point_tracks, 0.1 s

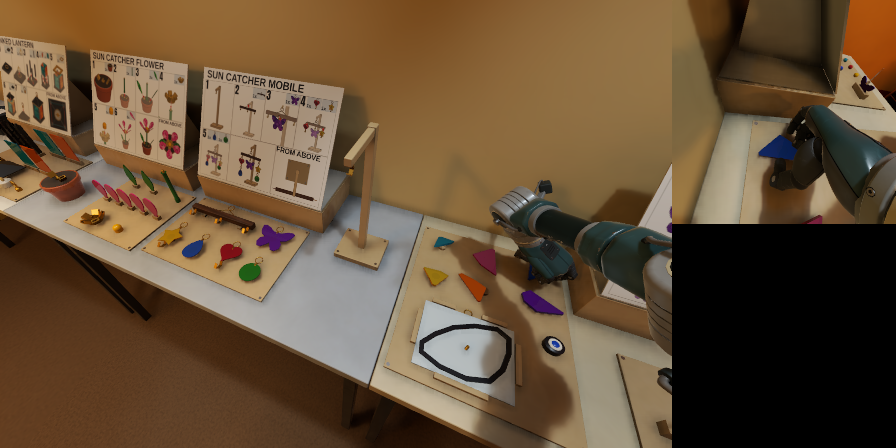R 492 107 679, 24 49 84, 71 51 -49, 26, tips 16 18 106, 16 76 107, 6 44 74, -10 40 66, -22 39 60. Base. Camera 570, 0 -71 -70
0: (558.8, 246.6, 0.578)
1: (527.4, 261.6, 0.690)
2: (547.7, 272.7, 0.668)
3: (0.016, 0.018, 0.106)
4: (0.016, 0.076, 0.107)
5: (0.006, 0.044, 0.074)
6: (-0.010, 0.040, 0.066)
7: (-0.022, 0.039, 0.060)
base: (0.000, 0.000, 0.000)

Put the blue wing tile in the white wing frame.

0: (558.9, 249.2, 0.579)
1: (527.4, 263.9, 0.691)
2: (547.5, 274.9, 0.668)
3: (0.017, 0.019, 0.107)
5: (0.006, 0.043, 0.074)
6: (-0.010, 0.041, 0.066)
7: (-0.021, 0.039, 0.060)
